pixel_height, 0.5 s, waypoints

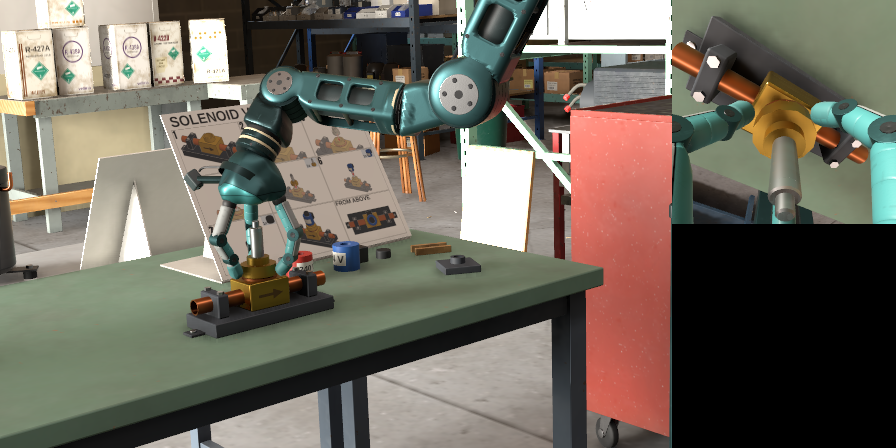R -129 365 1538, 0 100 0, 77 -1 64, 53, tips 0 -36 152, 29 17 152, -31 18 153. Base. Camera 444, -1 20 98, 100 5 0

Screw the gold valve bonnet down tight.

R257262080499390500503t500499501i502501500m500500500 B500500500
